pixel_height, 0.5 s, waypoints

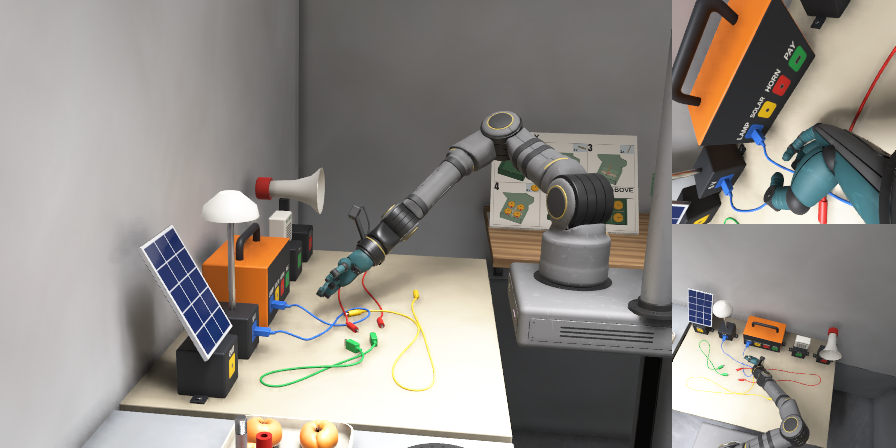R -18 505 1476, -53 14 -84, -43 81 40, 11, tips 14 23 90, 14 56 92, 5 37 63. Base. Camera 579, 0 25 97, 100 -1 0

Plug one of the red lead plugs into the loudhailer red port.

R328290068539434548501t500500500i500501500m500500500 B500500500
